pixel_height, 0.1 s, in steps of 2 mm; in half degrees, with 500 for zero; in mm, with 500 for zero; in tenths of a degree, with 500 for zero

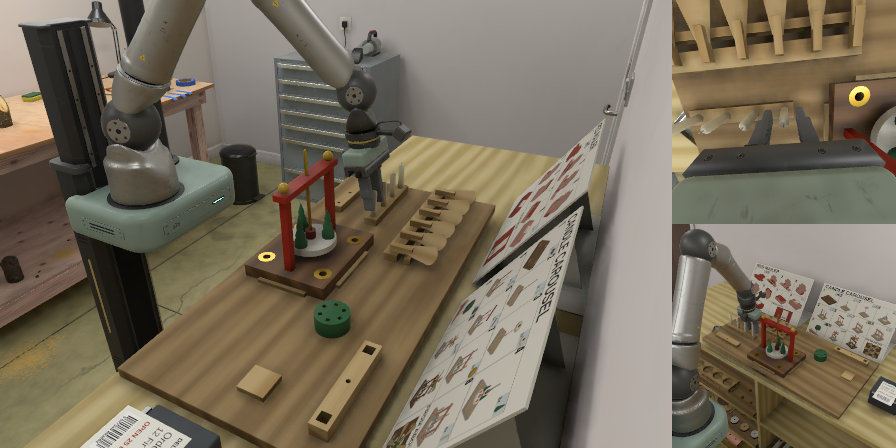R 72 453 926, 17 98 -6, -48 3 -87, 33. Base. Camera 1381, -1 48 88, 100 1 0

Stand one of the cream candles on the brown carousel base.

R373199464500500500467 B500500500
